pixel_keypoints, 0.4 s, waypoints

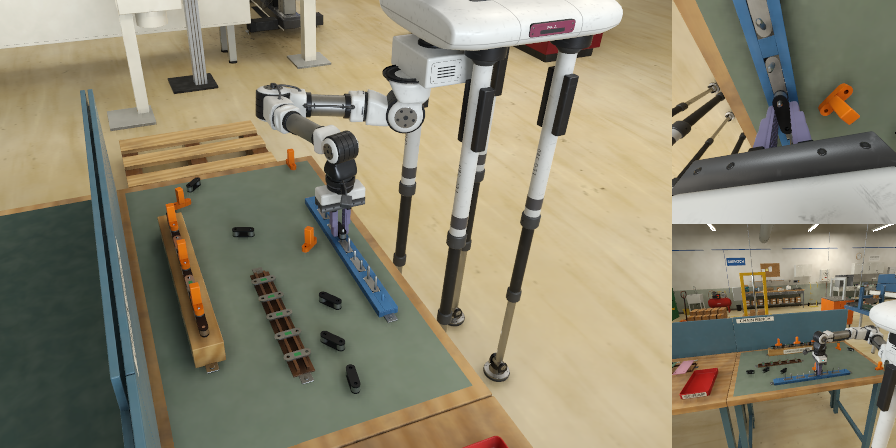R 9 13 1454, -1 83 56, -93 20 -31, 17. Base. Camera 1738, 1 -82 -57

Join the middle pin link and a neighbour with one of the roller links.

R503449504507509502499512506 B500500500
